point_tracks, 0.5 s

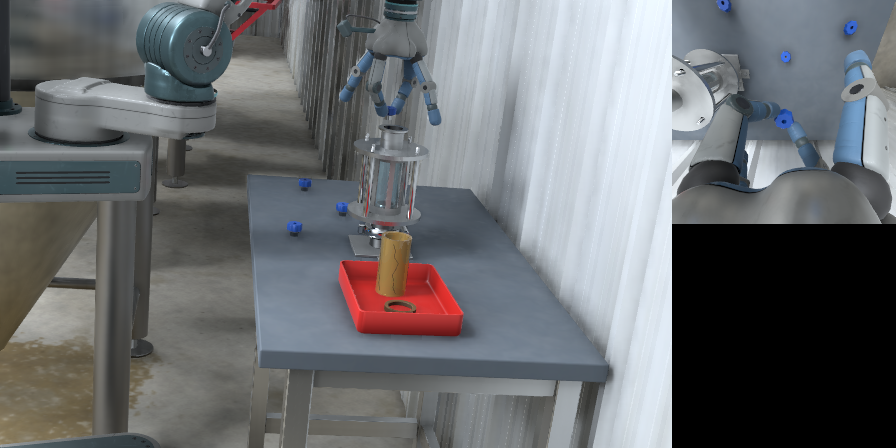R 98 -214 1844, -10 94 32, 62 -19 76, 21, tips 0 -20 156, 102 0 154, 0 20 157, -99 0 155. Camera 577, 10 -95 -31
0: (396.2, 39.7, 1.806)
1: (382.0, 106.8, 1.829)
2: (395.1, 104.4, 1.860)
3: (0.000, -0.020, 0.156)
4: (0.102, 0.000, 0.154)
5: (0.000, 0.020, 0.157)
6: (-0.099, 0.000, 0.155)

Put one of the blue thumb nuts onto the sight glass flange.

0: (414.9, 26.6, 1.690)
1: (403.0, 98.3, 1.717)
2: (410.0, 96.4, 1.739)
3: (0.000, -0.011, 0.152)
4: (0.098, 0.000, 0.155)
5: (0.000, 0.006, 0.150)
6: (-0.098, 0.000, 0.156)
